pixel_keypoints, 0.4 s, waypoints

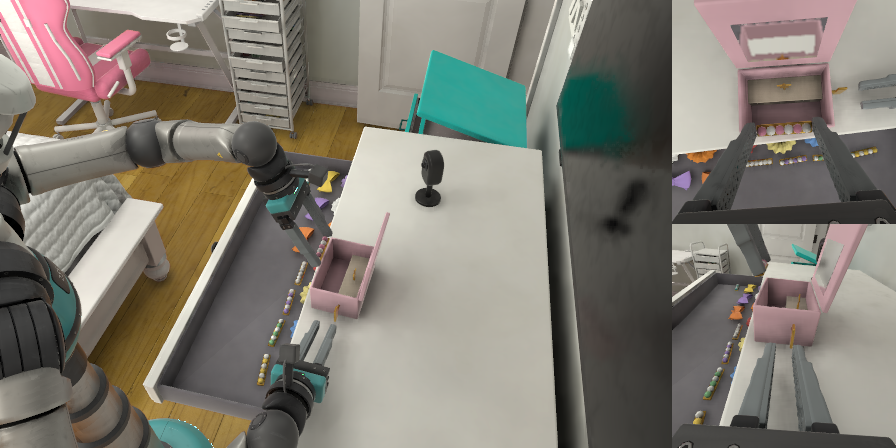R -22 181 888, 27 -45 85, 96 20 -20, 18. L -29 38 935, 43 71 56, -27 69 -67, 63. Camera 891, -1 -69 -72

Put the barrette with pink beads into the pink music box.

R463731500 L475475502488570516501527508
